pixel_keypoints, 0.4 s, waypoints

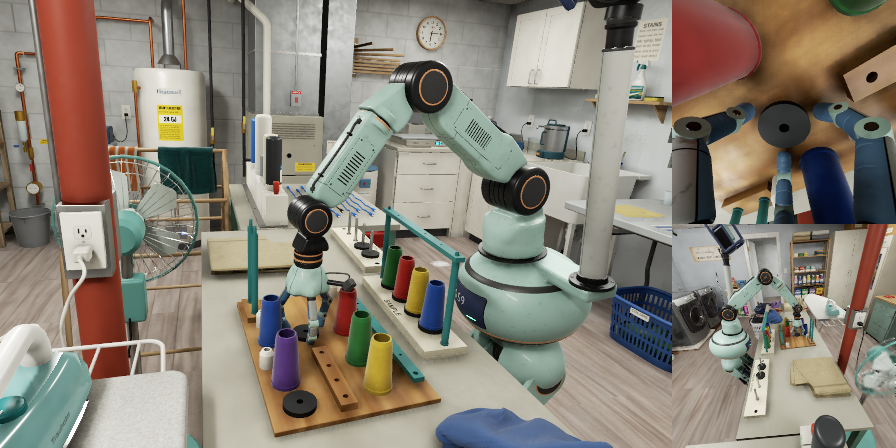R -65 224 959, -5 96 29, -69 18 -70, 69, tips 0 -43 147, 37 21 147, -37 21 147. Base. Camera 525, 5 -95 -29

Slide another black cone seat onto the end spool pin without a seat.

R471580500481647495457665506t500511500i494496500m507496500 B500500500
